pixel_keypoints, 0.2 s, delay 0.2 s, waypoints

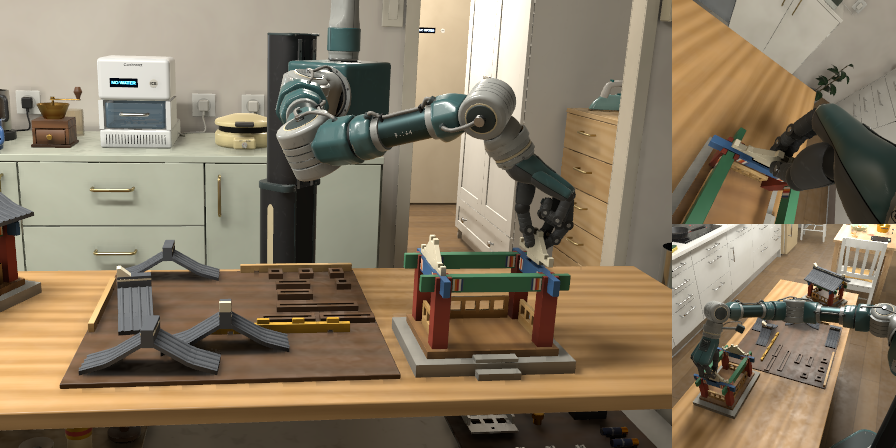R 309 23 1138, -6 96 27, 100 4 6, 3, tips 16 36 125, 25 54 126, 7 56 125, -10 43 56, -22 42 51. Base. Camera 480, 3 -97 -25

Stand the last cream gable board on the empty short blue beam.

R709417502693531502705532502t504514496i497490496m499495497r500500500l500500500 B500500500
